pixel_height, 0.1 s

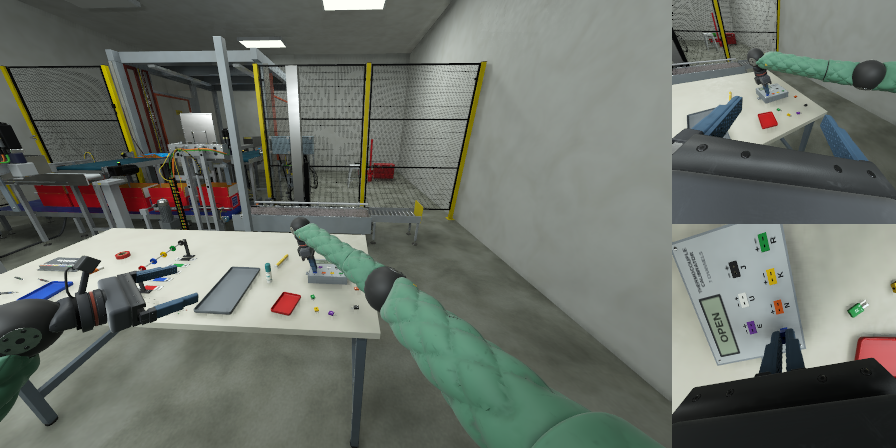R -97 584 876, 26 97 -3, -6 -1 -100, 7. L -346 318 411, 61 19 77, 75 15 -64, 110. Camera 652, 0 39 92, 100 -1 0

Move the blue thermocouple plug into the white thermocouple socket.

R313263087501500500493 L179283335500500500500
